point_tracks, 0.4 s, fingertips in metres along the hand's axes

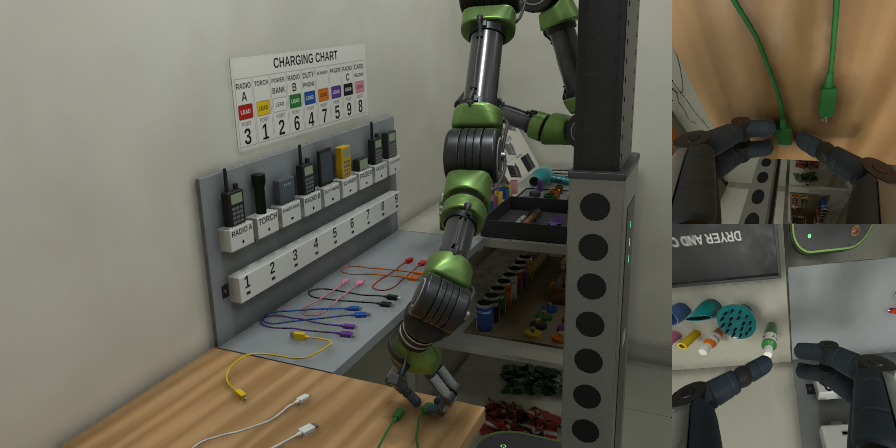R 385 -160 2112, -15 92 37, -48 26 -84, 21, tips 0 -20 130, 12 18 131, -12 18 131. L 157 316 1194, 24 89 38, -79 -5 62, 20, tips 0 20 130, 12 -16 129, -12 -17 130. Base. Camera 646, -6 -96 -27
0: (470.1, 132.4, 2.068)
1: (463.7, 169.2, 2.130)
2: (459.2, 171.9, 2.095)
3 thumb: (0.000, -0.020, 0.130)
4 index: (0.012, 0.018, 0.131)
5 middle: (-0.012, 0.018, 0.131)
10: (412.7, 349.4, 1.148)
11: (416.5, 404.3, 1.207)
12: (436.6, 409.4, 1.182)
13 thumb: (0.000, 0.020, 0.130)
14 index: (0.012, -0.016, 0.129)
15 middle: (-0.012, -0.017, 0.130)
base: (0.000, 0.000, 0.000)

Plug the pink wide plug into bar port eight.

0: (470.2, 132.4, 2.068)
1: (463.8, 169.2, 2.130)
2: (459.3, 171.9, 2.096)
3 thumb: (0.000, -0.021, 0.130)
4 index: (0.012, 0.019, 0.131)
5 middle: (-0.012, 0.019, 0.131)
10: (412.4, 341.3, 1.146)
11: (416.2, 396.7, 1.204)
12: (436.5, 401.6, 1.179)
13 thumb: (0.000, 0.019, 0.129)
14 index: (0.012, -0.019, 0.130)
15 middle: (-0.012, -0.018, 0.130)
